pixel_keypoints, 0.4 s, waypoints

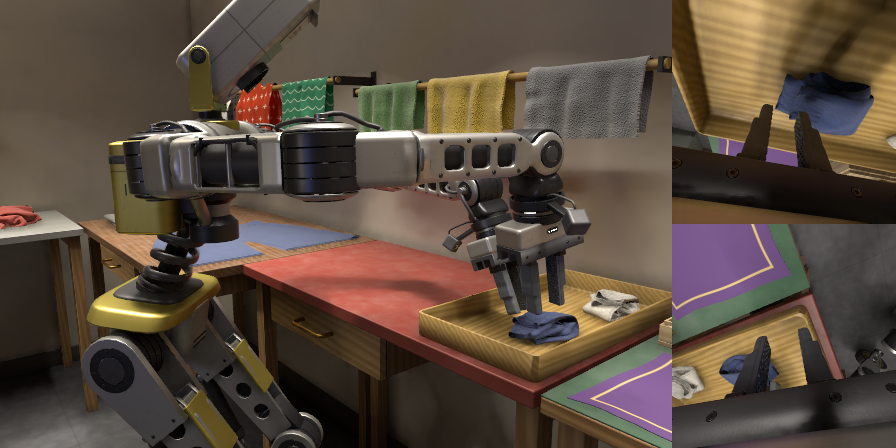R 292 106 752, 18 95 25, -89 26 -37, 31. L 306 135 904, 27 95 -15, 78 -13 61, 25. Base. Camera 1130, -2 -98 -18

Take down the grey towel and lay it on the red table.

R699489500 L660476526686572534670579532 B500500500
